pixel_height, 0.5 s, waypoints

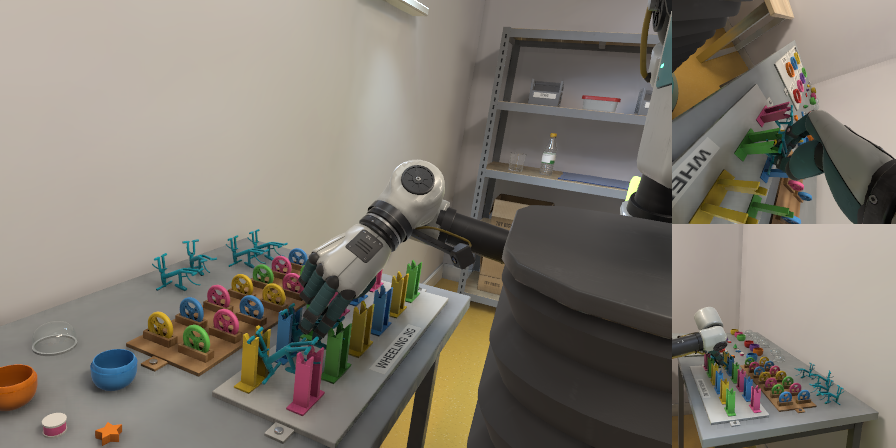R 5 297 586, -45 89 8, -38 -11 -92, 1, tips 14 36 124, 23 51 125, 6 54 125, -10 43 56, -22 42 51. Base. Camera 359, 3 26 96, 100 -10 0

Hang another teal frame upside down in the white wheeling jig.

R319332055501499499522t501493500i501518500m500511500r500498504l500499503 B500500500
